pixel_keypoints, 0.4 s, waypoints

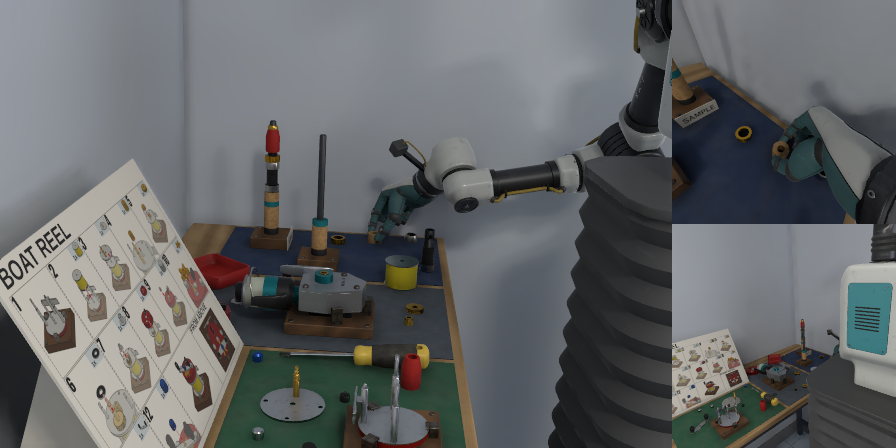R 78 17 1630, -48 87 15, -29 -31 91, 11, tips 15 28 124, 16 65 125, 6 44 71, -10 40 64, -21 39 57. Base. Camera 1334, 4 -95 -31

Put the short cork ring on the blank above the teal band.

R566416491538501493535495487t500513497i501488497m500500496r500500496l501500497 B500500500
